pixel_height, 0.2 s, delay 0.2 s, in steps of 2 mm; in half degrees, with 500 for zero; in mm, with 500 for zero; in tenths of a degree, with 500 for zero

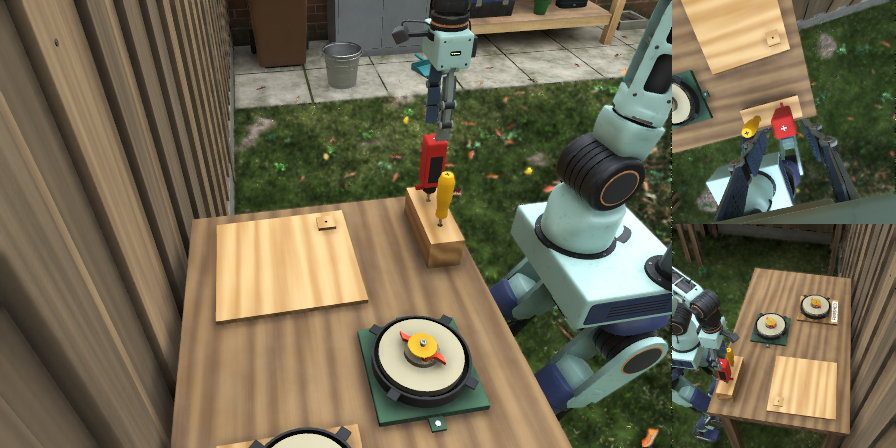R 191 478 868, 1 100 -1, -15 1 99, 62. Base. Camera 1603, -1 65 76, 100 1 0

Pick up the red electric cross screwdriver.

R436127555500500500500 B500500500
